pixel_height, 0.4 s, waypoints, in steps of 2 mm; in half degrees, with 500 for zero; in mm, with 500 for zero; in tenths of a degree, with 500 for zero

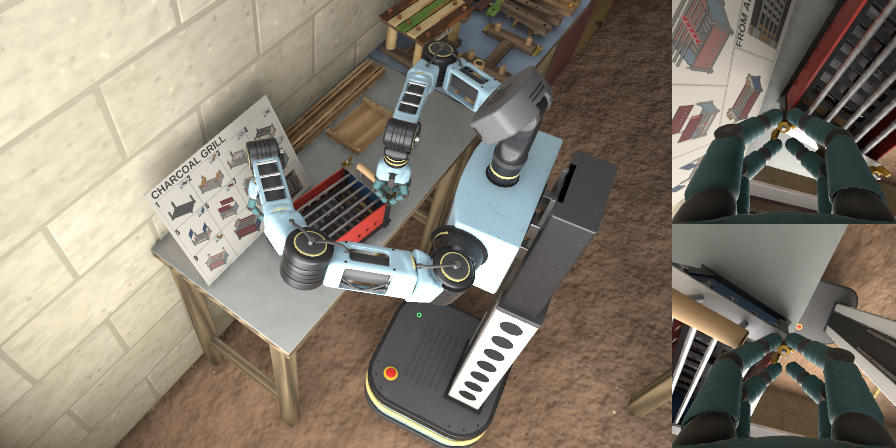R 175 1213 921, 0 100 0, 97 0 -23, 3, tips 19 -10 131, 19 9 131, -19 10 131, -19 -10 131. L -131 1213 855, 0 100 0, 96 0 -28, 3, tips 19 10 131, 19 -9 131, -19 -9 131, -19 9 131. Base. Camera 2157, 2 83 56, 100 -3 0

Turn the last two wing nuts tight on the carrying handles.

R389191475500438500501t500500500i500502501m500500500r500500500 L268210475500438500499t500500500i500500500m500500500r500500500 B500500500
